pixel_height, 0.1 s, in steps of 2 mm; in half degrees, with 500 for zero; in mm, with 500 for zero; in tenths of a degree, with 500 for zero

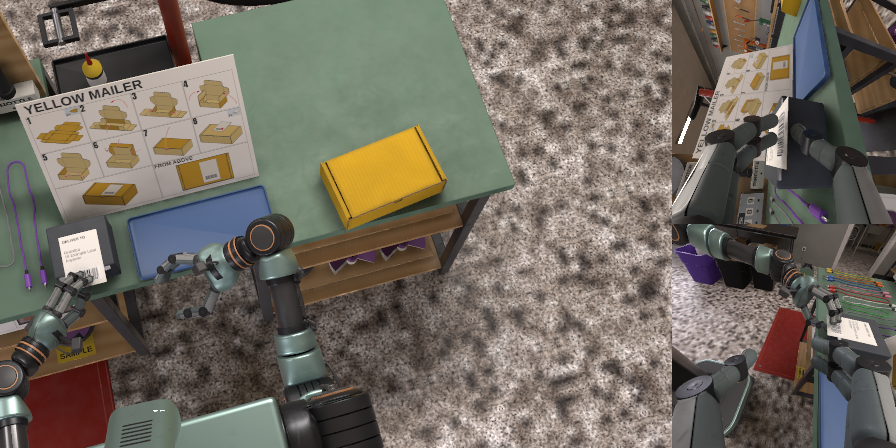R -247 1585 421, -78 53 -34, -48 -15 86, 59, tips 0 -39 145, 12 37 147, -12 38 147. L -436 1667 464, 47 19 86, 7 97 -25, 13, tips 0 16 145, 12 -14 147, -12 -14 147. Base. Camera 2583, 3 94 34, 100 -4 0

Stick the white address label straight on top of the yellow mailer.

R173294499500500500501t500500500i500500500m500500500 L083283458500500500492t500496500i500505500m500506500 B500500500
